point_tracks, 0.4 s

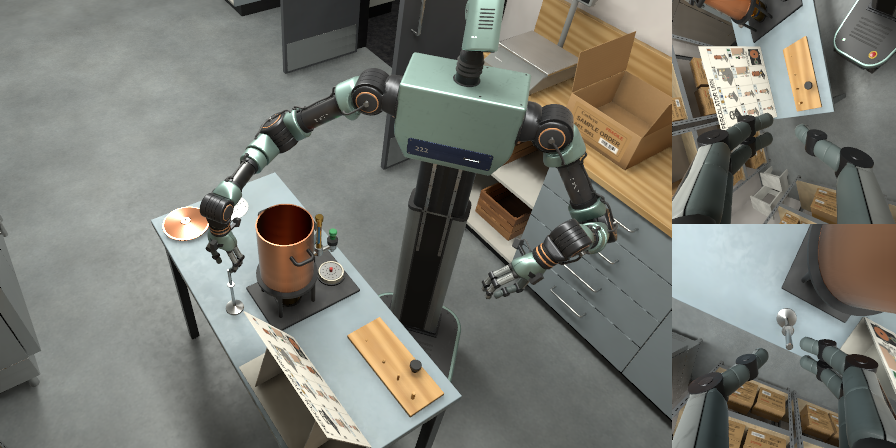R -331 117 1735, -3 68 73, 89 36 -29, 34, tips 0 -26 145, 12 25 146, -12 25 147. L 396 171 1443, -60 59 55, 78 26 57, 23, tips 0 21 145, 12 -20 147, -12 -20 146. Base. Camera 2363, 3 -69 -73
0: (220.6, 235.4, 1.647)
1: (217.6, 258.6, 1.743)
2: (232.5, 265.4, 1.727)
3: (0.000, -0.026, 0.145)
4: (0.012, 0.025, 0.146)
5: (-0.012, 0.025, 0.147)
10: (530.6, 265.1, 1.378)
11: (498.5, 292.9, 1.456)
12: (487.7, 289.5, 1.431)
13: (0.000, 0.021, 0.145)
14: (0.012, -0.020, 0.147)
15: (-0.012, -0.020, 0.146)
base: (0.000, 0.000, 0.000)

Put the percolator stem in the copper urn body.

0: (223.4, 247.1, 1.679)
1: (220.3, 269.2, 1.775)
2: (235.0, 276.0, 1.759)
10: (530.6, 264.9, 1.378)
11: (498.5, 292.8, 1.456)
12: (487.7, 289.4, 1.431)
